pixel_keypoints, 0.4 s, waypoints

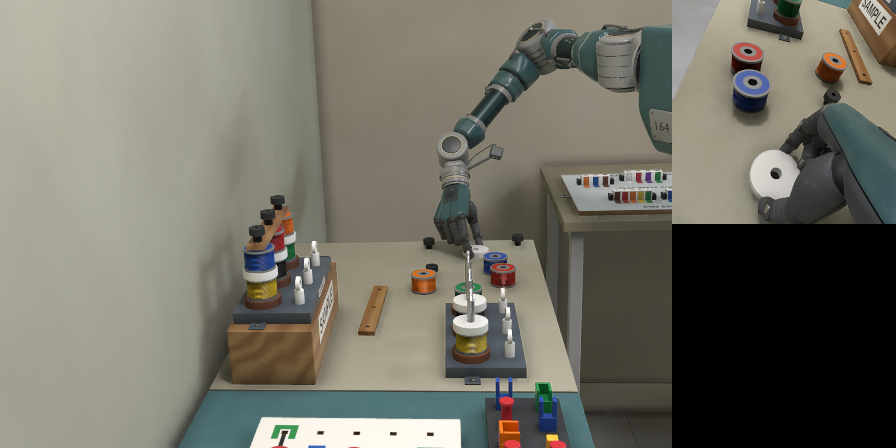R 289 51 1817, 35 93 13, -45 29 -84, 31, tips 15 11 125, 15 72 125, 7 44 71, -10 40 64, -21 39 57. Base. Camera 620, -6 -95 -30

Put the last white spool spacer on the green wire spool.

R616450497638525493633533500t501515498i502486497m500500496r500500495l500501497 B500500500
